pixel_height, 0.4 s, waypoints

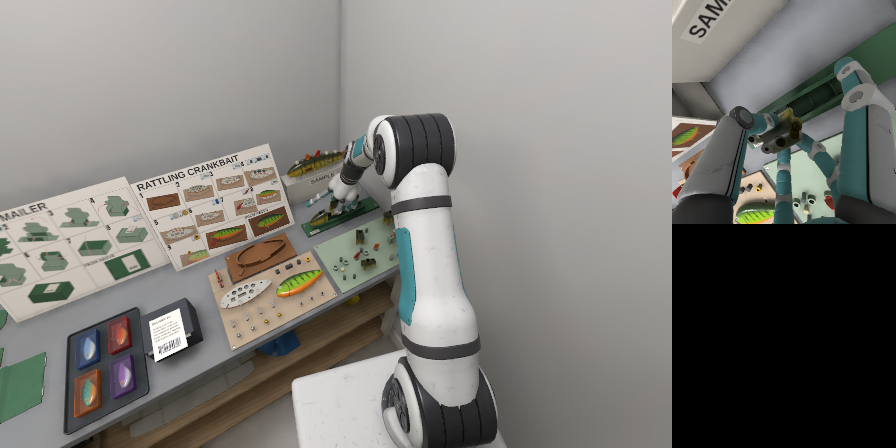R 6 731 723, -23 96 18, 47 28 -84, 29, tips 0 -23 146, 89 -29 145, 13 18 146, -13 18 146, -100 -32 140. Base. Camera 814, 0 76 65, 100 0 0

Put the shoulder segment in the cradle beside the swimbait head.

R334203080500501501485t500513494i501500500m499490495r503488495l500500500 B500500500
